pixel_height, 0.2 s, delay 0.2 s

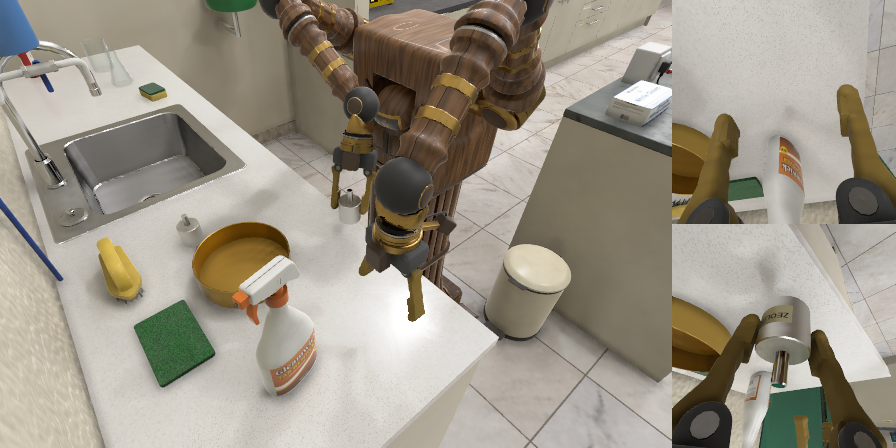R 20 545 653, -11 93 -35, 95 0 -31, 48. L 78 504 388, 0 100 0, 62 0 -79, 100. Camera 636, -1 68 73, 100 2 0

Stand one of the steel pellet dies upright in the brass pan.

R349193118499500500490 L389288132500500500500
